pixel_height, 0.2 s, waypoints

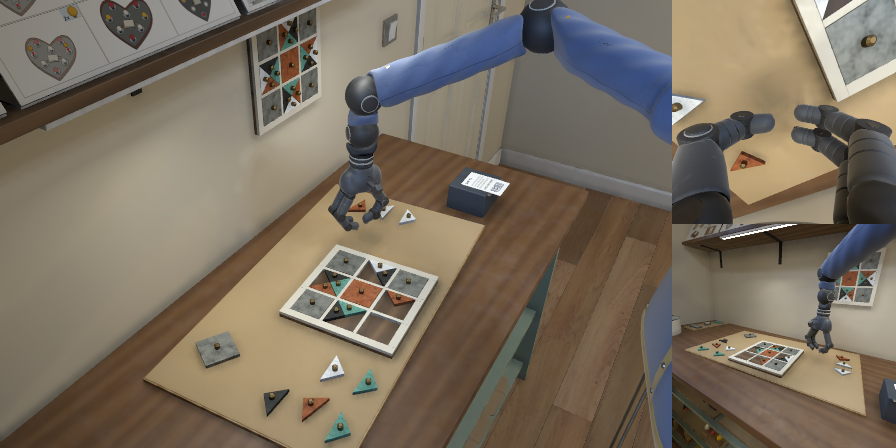R 55 950 1322, -1 100 -2, -88 -2 -47, 21, tips 0 -23 159, 15 21 160, -15 20 160. Base. Camera 1004, 0 58 81, 100 1 0

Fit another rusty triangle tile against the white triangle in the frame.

R358210054501499499499t500500500i500500501m500500500 B500500500
